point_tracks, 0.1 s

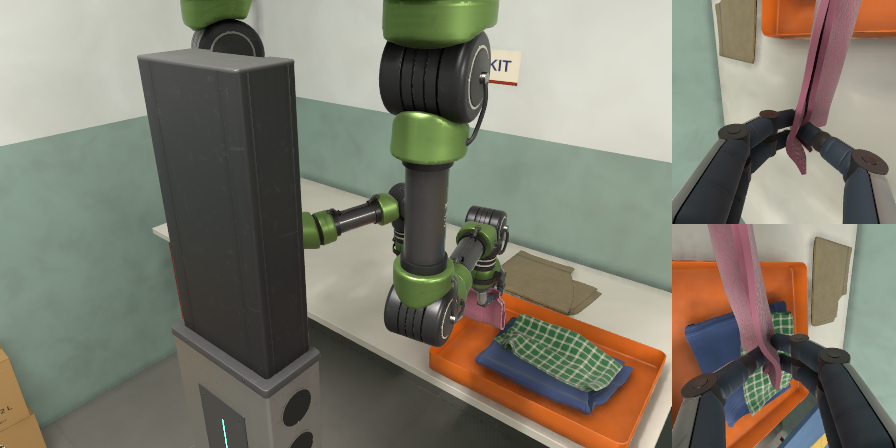R 390 160 1265, 46 44 77, 47 -86 21, 0, tips 0 -21 143, 12 -4 144, -12 -4 145. L 237 105 1387, 46 44 77, -47 86 -21, 0, tips 0 21 143, 12 4 144, -12 5 144. Base. Camera 1704, -2 -90 -43
0: (482.4, 270.2, 1.173)
1: (492.4, 292.1, 1.263)
2: (495.8, 284.9, 1.268)
3: (0.000, -0.021, 0.143)
4: (0.012, -0.004, 0.144)
5: (-0.012, -0.004, 0.145)
10: (407.5, 243.8, 1.295)
11: (421.6, 265.4, 1.385)
12: (424.9, 258.9, 1.389)
13: (0.000, 0.021, 0.143)
14: (0.012, 0.004, 0.144)
15: (-0.012, 0.005, 0.144)
base: (0.000, 0.000, 0.000)

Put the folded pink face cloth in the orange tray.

0: (482.6, 270.3, 1.173)
1: (492.6, 292.2, 1.263)
2: (495.9, 285.0, 1.267)
3: (0.000, 0.001, 0.135)
4: (0.012, -0.019, 0.135)
5: (-0.012, -0.020, 0.135)
10: (407.6, 243.8, 1.295)
11: (421.7, 265.4, 1.385)
12: (424.9, 258.9, 1.389)
13: (0.000, 0.001, 0.135)
14: (0.012, 0.019, 0.135)
15: (-0.012, 0.020, 0.135)
base: (0.012, -0.058, 0.002)
